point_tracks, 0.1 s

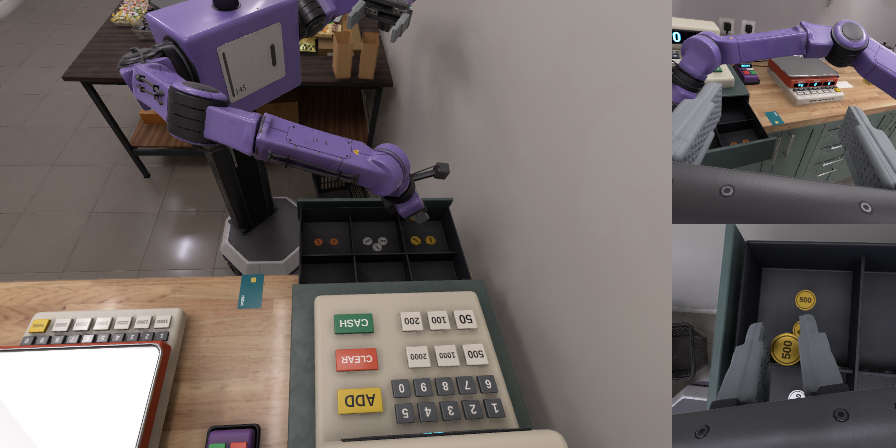R 194 -28 726, 51 33 79, 28 80 -52, 26. L 82 -436 683, -44 77 -46, -90 -40 18, 94. Camera 709, 5 -56 -83
0: (399.8, 189.4, 0.632)
1: (413.6, 203.3, 0.739)
2: (421.8, 218.7, 0.714)
10: (391.3, 1.9, 0.739)
11: (348.7, 18.6, 0.694)
12: (396.1, 33.2, 0.673)

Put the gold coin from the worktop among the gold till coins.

0: (409.6, 200.5, 0.679)
1: (421.3, 211.6, 0.785)
2: (429.5, 225.7, 0.762)
10: (391.3, 2.0, 0.739)
11: (348.7, 18.5, 0.694)
12: (396.2, 33.1, 0.673)
